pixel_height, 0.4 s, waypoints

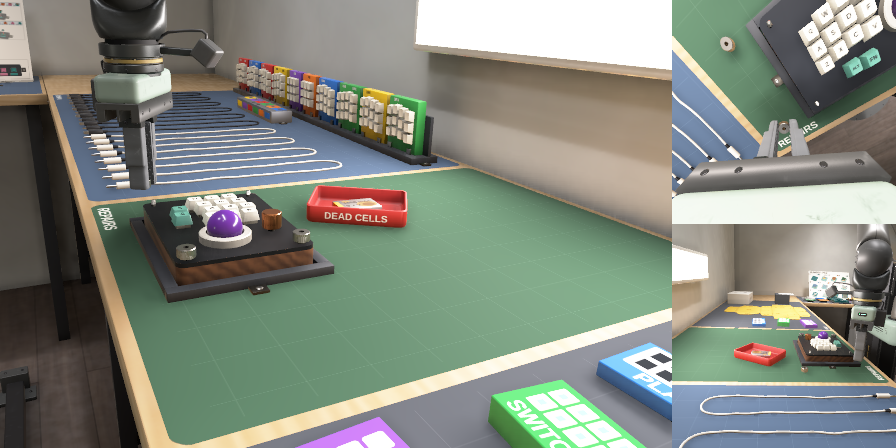R -222 187 674, 0 100 0, -5 0 -100, 15. Base. Camera 235, 1 34 94, 100 -3 0

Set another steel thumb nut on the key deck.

R147162072500409500485 B500500500
